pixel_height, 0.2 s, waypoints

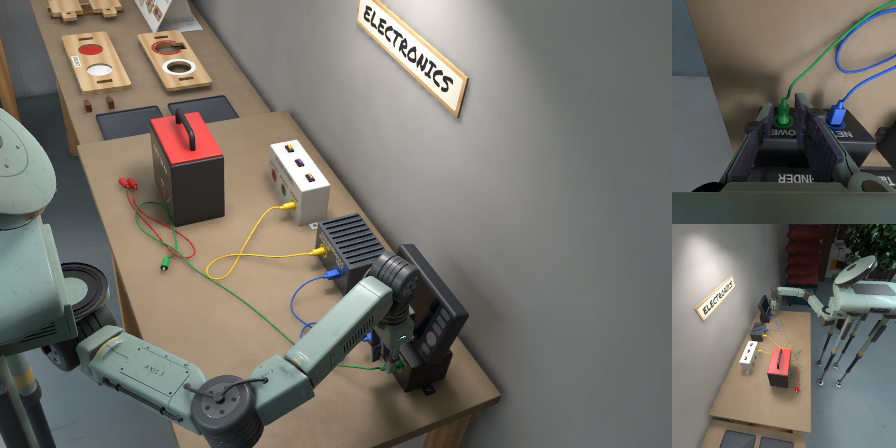R 207 1068 827, 9 99 5, -47 0 88, 26. Base. Camera 1146, 7 66 75, 100 -10 0

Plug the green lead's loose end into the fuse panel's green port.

R379349107500526499524 B500500500
